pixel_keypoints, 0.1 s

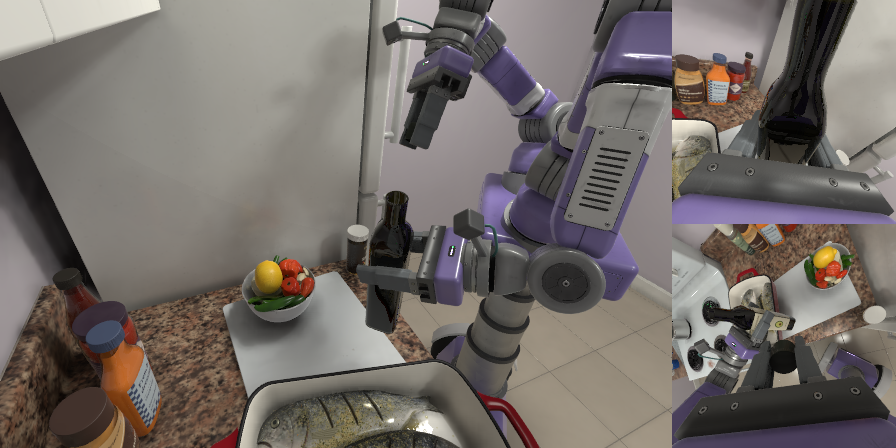R 123 -131 519, -32 94 13, -20 -21 96, 31. L 55 47 479, -88 -5 47, 38 -66 65, 56. Camera 567, 2 -84 -54

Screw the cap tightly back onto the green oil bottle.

R606256500581371530575372472 L625543528546513525531554530
